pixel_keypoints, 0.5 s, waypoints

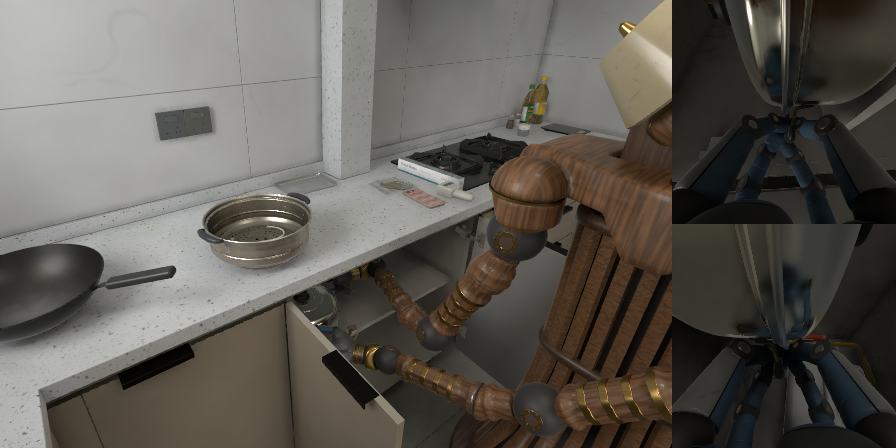R -118 220 1551, -98 17 -11, -20 -95 26, 8, tips 0 -15 177, 11 -3 175, 7 13 174, -15 -7 176. L -115 370 1255, -96 -9 26, 22 34 92, 5, tips 0 20 181, 12 10 177, 8 -4 171, -8 -9 175. Camera 1433, 0 -88 -47

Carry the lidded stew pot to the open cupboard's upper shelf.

R499575501470596498467572504t500482501i522503504m493521505r482507503 L499689500465680513459678487t500512498i522493501m493471507r480506504
